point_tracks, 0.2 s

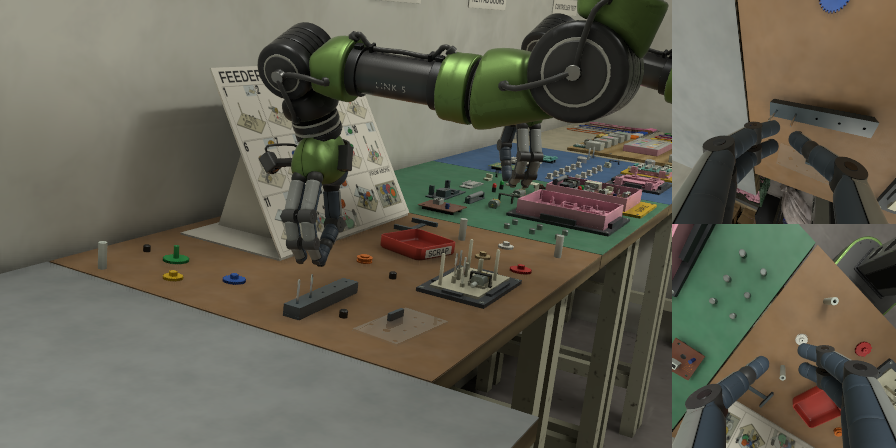R 300 -83 1529, -8 97 25, 25 26 -93, 31, tips 0 -25 146, 12 23 147, -12 23 146. L -26 34 1126, -7 99 -11, 49 12 86, 10, tips 0 14 146, 12 -13 146, -12 -13 147. Base. Camera 391, 9 -96 -25
0: (522.1, 103.0, 1.499)
1: (506.5, 170.9, 1.553)
2: (519.5, 177.2, 1.505)
3: (0.000, -0.025, 0.146)
4: (0.012, 0.023, 0.147)
5: (-0.012, 0.023, 0.146)
10: (320.3, 155.6, 1.139)
11: (319.8, 251.8, 1.139)
12: (307.7, 249.5, 1.113)
13: (0.000, 0.014, 0.146)
14: (0.012, -0.013, 0.146)
15: (-0.012, -0.013, 0.147)
base: (0.000, 0.000, 0.000)

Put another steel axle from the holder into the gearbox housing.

0: (522.1, 103.0, 1.499)
1: (506.5, 170.9, 1.553)
2: (519.4, 177.2, 1.505)
10: (321.8, 171.1, 1.141)
11: (321.3, 267.1, 1.142)
12: (309.1, 265.1, 1.116)
